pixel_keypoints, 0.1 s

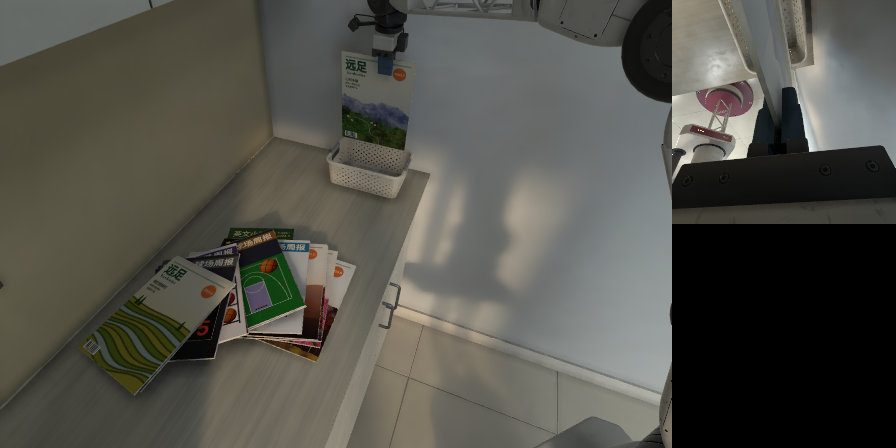R 133 -413 1021, 2 65 76, 38 -71 59, 3. Camera 781, 1 -72 -69

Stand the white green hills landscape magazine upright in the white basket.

R551217526547286526549283521
